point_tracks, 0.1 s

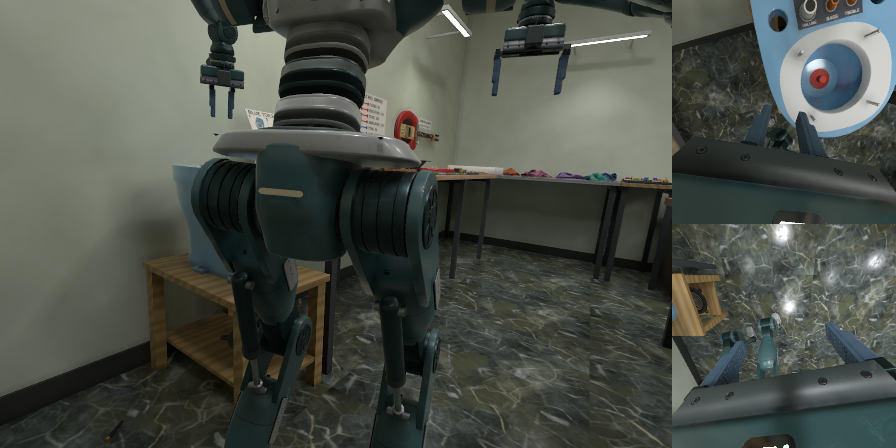R 413 -294 737, -5 98 17, 92 12 -38, 110. L -327 -316 967, -13 93 34, 90 -3 44, 35. Base. Camera 846, 5 -98 -18
0: (533.0, 28.5, 0.716)
1: (491.9, 89.1, 0.762)
2: (559.3, 87.0, 0.712)
10: (221.4, 67.1, 0.926)
11: (230.7, 113.7, 0.979)
12: (210.4, 111.6, 0.955)
base: (0.000, 0.000, 0.000)

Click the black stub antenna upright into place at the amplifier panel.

0: (532.8, 27.9, 0.715)
1: (491.6, 88.7, 0.761)
2: (559.2, 86.5, 0.711)
10: (220.9, 67.0, 0.925)
11: (230.3, 113.7, 0.978)
12: (210.0, 111.6, 0.954)
base: (-0.034, 0.021, -0.037)
